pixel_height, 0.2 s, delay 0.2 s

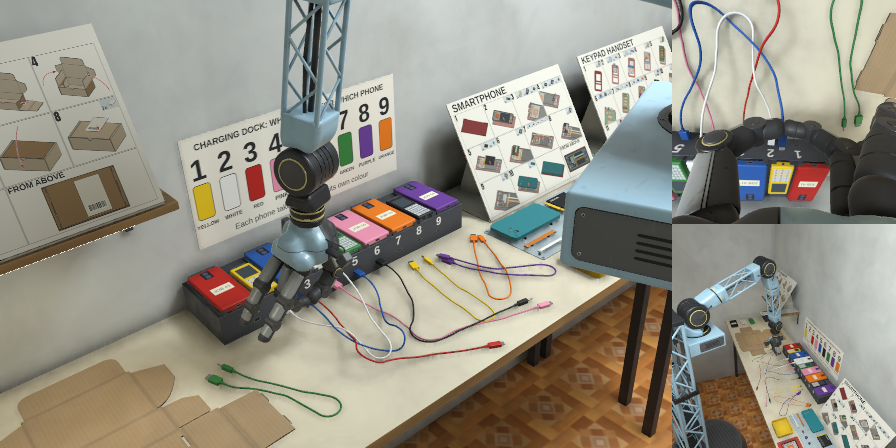R -108 723 1021, -9 100 2, -74 -5 -67, 0, tips 0 -11 159, 30 120 161, 0 8 161, -30 116 164. Base. Camera 822, -4 48 88, 100 8 0

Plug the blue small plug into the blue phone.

R313286084489501490500t500504497i500501499m500494496r500500500 B500500500
